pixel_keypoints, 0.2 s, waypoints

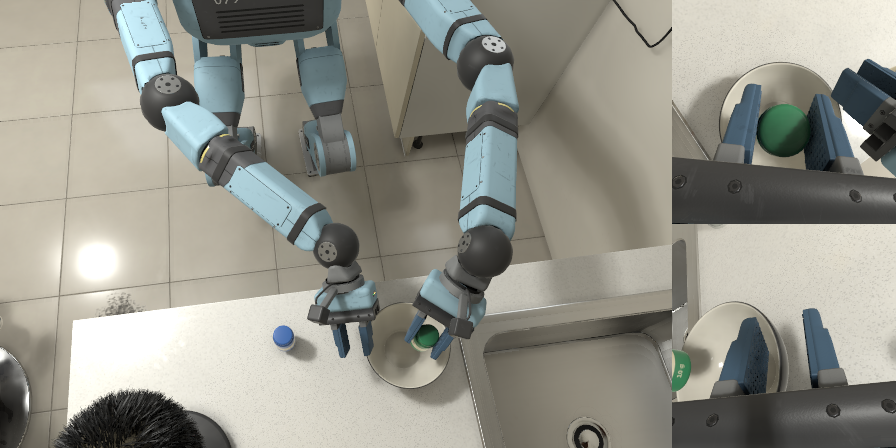R 33 205 860, 19 97 14, -95 15 28, 30. L 141 182 807, -43 82 37, -84 -51 15, 36. Camera 965, 3 -39 -92

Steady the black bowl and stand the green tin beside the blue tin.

R484561466513664471483668471 L619581500568658499595683500
